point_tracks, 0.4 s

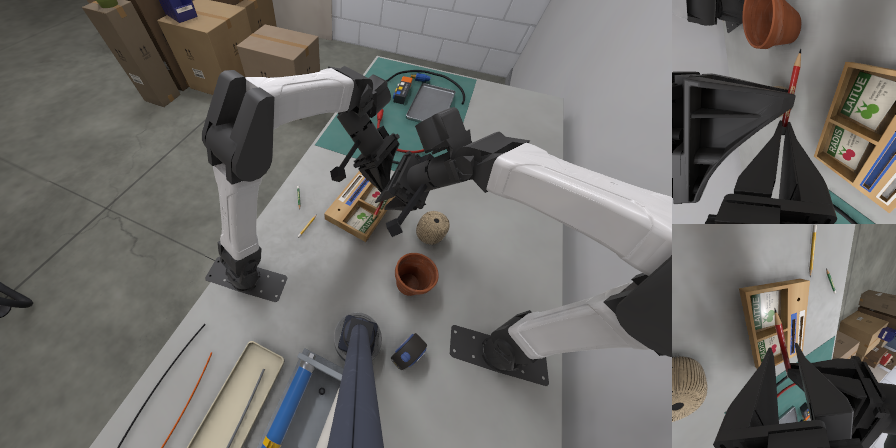R 110 -47 601, -42 8 91, -79 -53 -32, 26. L 113 -80 616, 60 70 38, -54 0 84, 6. Camera 630, 0 -52 -85
0: (419.7, 193.1, 0.492)
1: (389.8, 207.9, 0.608)
2: (375.3, 196.8, 0.594)
10: (353.9, 147.6, 0.570)
11: (379.1, 189.6, 0.627)
12: (386.8, 188.4, 0.605)

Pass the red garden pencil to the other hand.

0: (419.3, 192.8, 0.493)
1: (386.3, 205.0, 0.605)
2: (378.5, 199.0, 0.597)
10: (353.9, 147.5, 0.570)
11: (379.3, 189.5, 0.627)
12: (386.4, 188.4, 0.606)
